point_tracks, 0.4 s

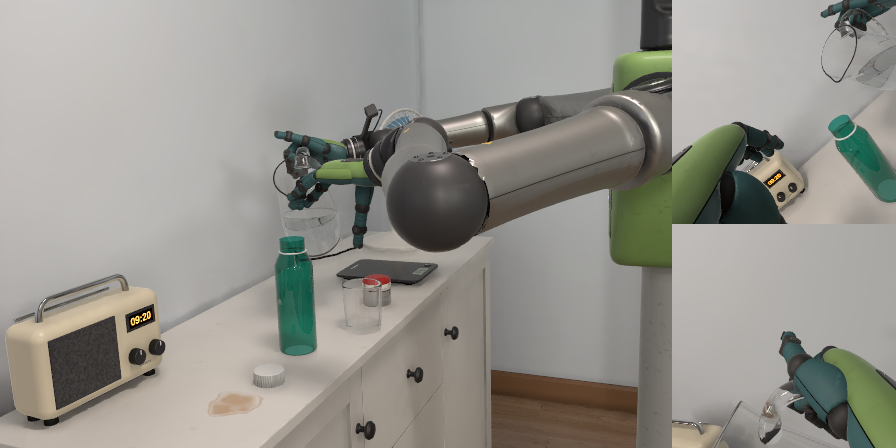R -100 -106 1505, -60 58 -55, -80 -44 41, 0, tips 54 100 78, 22 41 67, 5 45 57, -12 43 54, -29 48 69. L -7 -5 1184, -31 83 46, 71 52 -47, 96, tips 15 12 123, 21 -106 124, 4 -106 125, -13 -107 122, -28 -104 102. Camera 499, -5 -98 -19
0: (321.8, 138.5, 1.570)
1: (289.0, 172.0, 1.501)
2: (281.3, 167.8, 1.509)
3: (0.054, 0.100, 0.078)
4: (0.022, 0.041, 0.067)
5: (0.005, 0.045, 0.057)
6: (-0.012, 0.043, 0.054)
7: (-0.029, 0.048, 0.069)
10: (355.0, 153.0, 1.129)
11: (357.0, 239.5, 1.157)
12: (304.9, 200.9, 1.211)
13: (0.015, 0.012, 0.123)
14: (0.021, -0.106, 0.124)
15: (0.004, -0.106, 0.125)
16: (-0.013, -0.107, 0.122)
17: (-0.028, -0.104, 0.102)

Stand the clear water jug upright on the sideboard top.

0: (321.1, 135.1, 1.552)
1: (289.1, 172.5, 1.489)
2: (281.2, 168.2, 1.496)
4: (0.022, 0.043, 0.061)
5: (0.005, 0.046, 0.054)
6: (-0.013, 0.045, 0.052)
7: (-0.029, 0.047, 0.065)
10: (355.6, 152.8, 1.129)
11: (357.5, 239.3, 1.156)
12: (305.4, 200.6, 1.211)
